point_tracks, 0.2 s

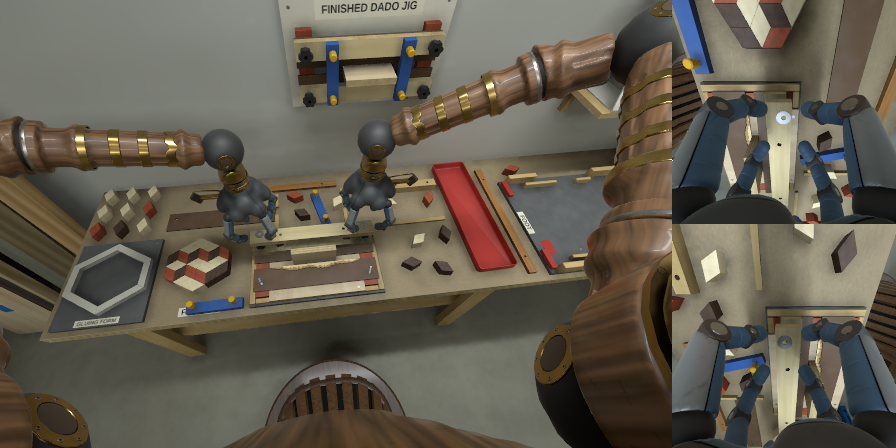R 85 -22 819, 0 55 84, -62 66 -43, 72, tips 0 -45 179, 46 0 179, 0 46 179, -45 0 179. L -228 6 799, 0 55 84, -79 -52 34, 71, tips 0 45 179, 45 0 179, 0 -46 179, -46 0 179. Base. Camera 783, 0 -55 -83
0: (368.2, 189.0, 0.718)
1: (372.8, 205.7, 0.839)
2: (354.8, 225.8, 0.799)
3: (0.000, -0.045, 0.179)
4: (0.046, 0.000, 0.179)
5: (0.000, 0.046, 0.179)
6: (-0.045, 0.000, 0.179)
10: (243.8, 199.0, 0.699)
11: (244.5, 216.9, 0.815)
12: (266.4, 233.5, 0.784)
13: (0.000, 0.045, 0.179)
14: (0.045, 0.000, 0.179)
15: (0.000, -0.046, 0.179)
16: (-0.046, 0.000, 0.179)
base: (0.000, 0.000, 0.000)

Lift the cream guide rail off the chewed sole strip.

0: (368.0, 188.9, 0.718)
1: (372.6, 205.9, 0.838)
2: (354.7, 225.8, 0.798)
3: (0.000, -0.046, 0.179)
6: (-0.045, 0.001, 0.179)
10: (243.4, 198.9, 0.698)
11: (244.1, 217.0, 0.814)
12: (265.8, 233.5, 0.783)
15: (0.000, -0.045, 0.179)
16: (-0.046, -0.001, 0.179)
